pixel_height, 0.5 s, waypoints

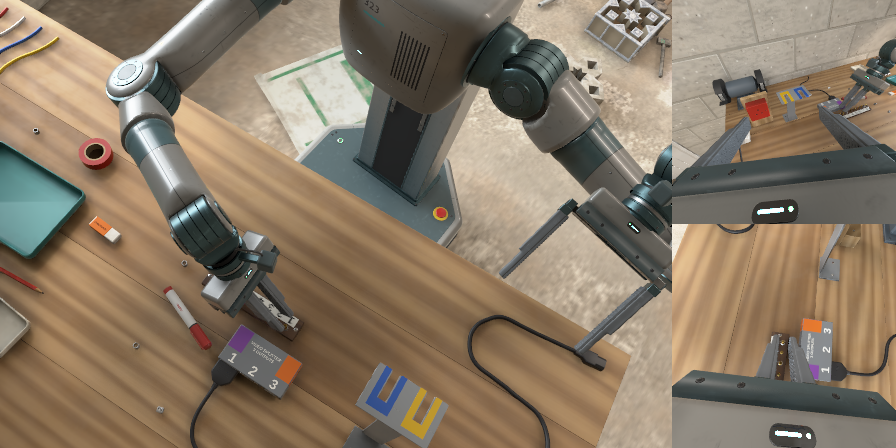R -14 1012 274, 44 86 -26, -52 1 -85, 18. L 349 767 230, -65 48 -59, -68 -4 73, 128. Base. Camera 1079, 7 91 41, 100 -8 0

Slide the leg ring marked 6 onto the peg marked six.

R285324034499500501500 L544306312500500500500 B500500500
